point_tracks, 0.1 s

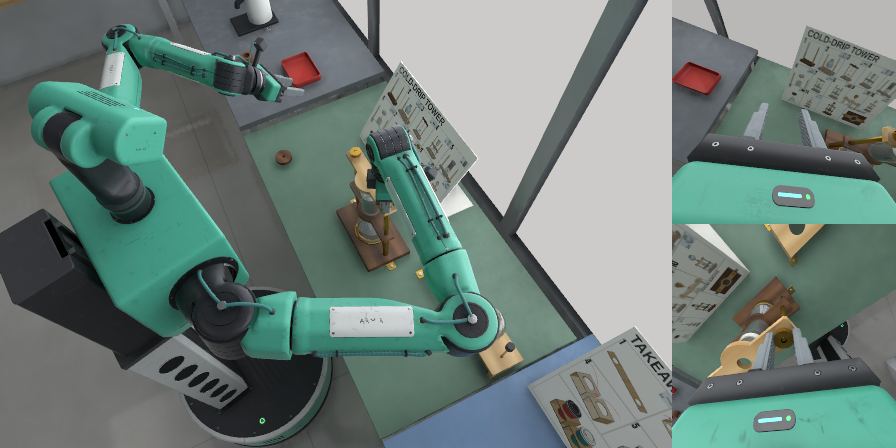R 121 -52 1072, 8 50 86, -9 87 -49, 27. L -117 -376 1221, 67 -11 74, 60 67 -44, 46. Base. Camera 1215, -8 -49 -87
0: (386.6, 171.6, 0.968)
1: (385.7, 193.4, 1.083)
2: (385.0, 209.7, 1.060)
10: (257.6, 80.6, 1.133)
11: (299.1, 92.6, 1.206)
12: (285.9, 79.8, 1.235)
base: (0.000, 0.000, 0.000)

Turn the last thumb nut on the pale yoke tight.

0: (387.0, 171.9, 0.969)
1: (389.7, 195.9, 1.079)
2: (381.9, 207.1, 1.065)
10: (257.7, 80.7, 1.132)
11: (299.2, 92.7, 1.206)
12: (286.0, 79.9, 1.235)
